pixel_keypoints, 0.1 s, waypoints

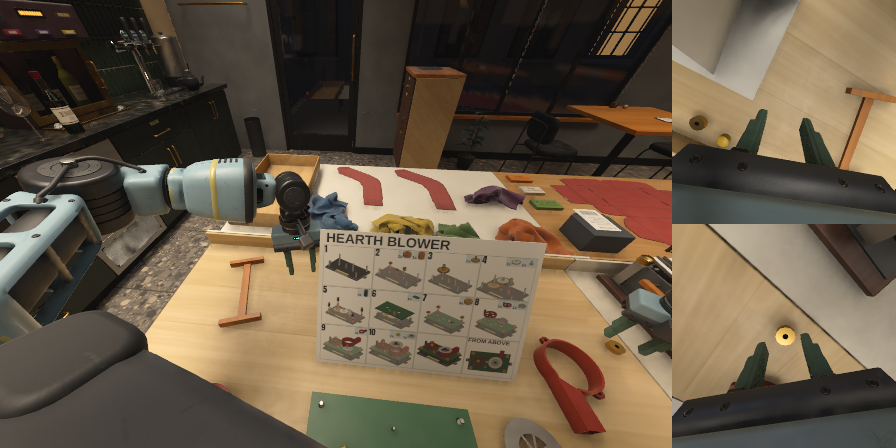R 640 254 491, 0 75 66, 74 44 -51, 44. L -86 111 572, 4 86 50, -99 11 -13, 44. Base. Camera 561, 0 -76 -65

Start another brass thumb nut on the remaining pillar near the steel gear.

R843631500 L506491656502551624519537651 B500500500
